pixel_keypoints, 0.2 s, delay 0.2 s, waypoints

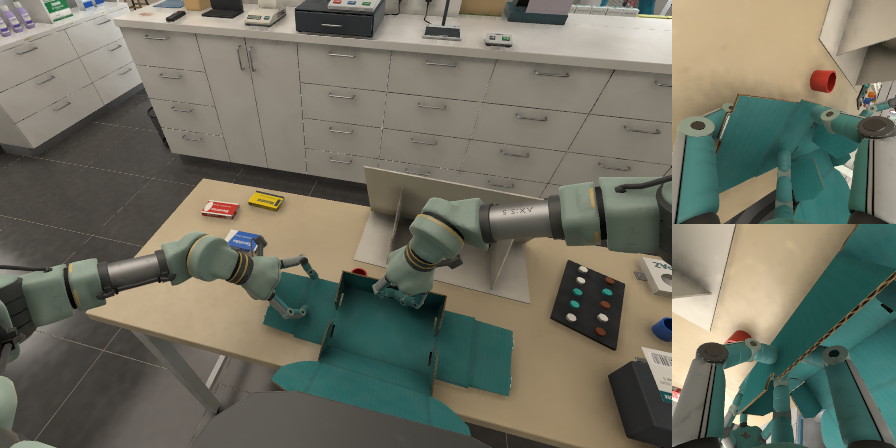R 119 148 681, -18 60 78, -26 74 -62, 1, tips 0 -15 131, 4 0 133, -6 -1 134. L -73 150 728, 70 39 59, 54 -84 -8, 67, tips 0 41 143, 36 -21 143, -35 -20 143. Base. Camera 668, 0 -70 -71

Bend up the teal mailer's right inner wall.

R576555545557595535554614520t500512492i477490478m523490479 L424576497480578498460622497t500500500i500500500m500500500 B500500500
